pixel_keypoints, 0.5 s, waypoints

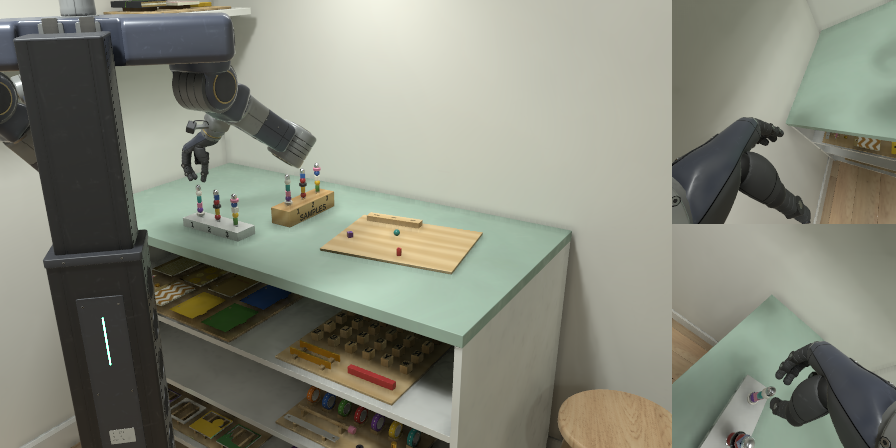R -394 -136 1861, 2 93 36, -83 -19 53, 25, tips 15 27 125, 24 67 126, 6 66 126, -10 40 66, -22 39 60. L -712 -169 1704, 2 93 36, 17 35 -92, 96, tips 15 12 123, 21 -106 124, 4 -106 125, -13 -107 122, -28 -104 102. Base. Camera 683, -2 -93 -36

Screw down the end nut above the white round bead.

R359375504368436509356436498t500500500i500500500m500500500l500500500 L220334500 B500500500
